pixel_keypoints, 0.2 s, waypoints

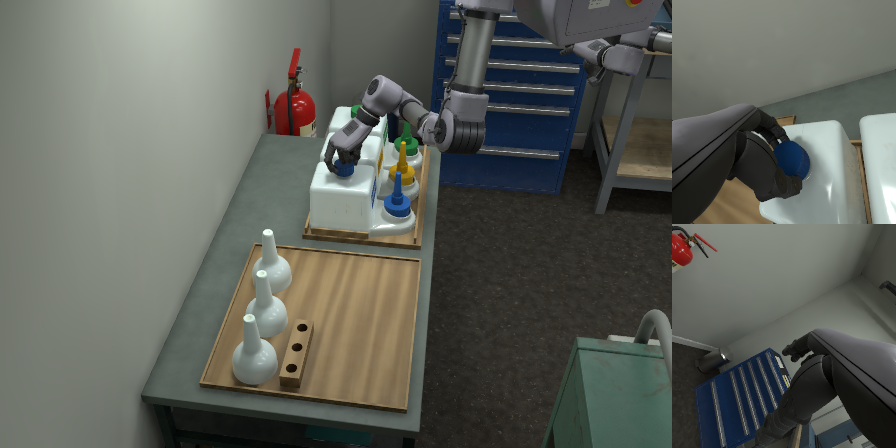R 707 -464 1975, 11 19 98, -55 -81 22, 96, tips 15 -12 123, 26 105 124, 5 106 125, -16 106 122, -40 102 103. L 22 -160 1813, 1 77 64, 90 -28 33, 46, tips 15 -16 124, 23 -78 125, 5 -76 125, -12 -43 56, -28 -40 51. Base. Camera 1234, -1 -77 -63

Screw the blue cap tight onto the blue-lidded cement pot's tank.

R750235500752284500727240500t500500500i500500500r500500500 L507353501516407500498414502t501486498i499508499m500507498r500501501l500500500 B500500500
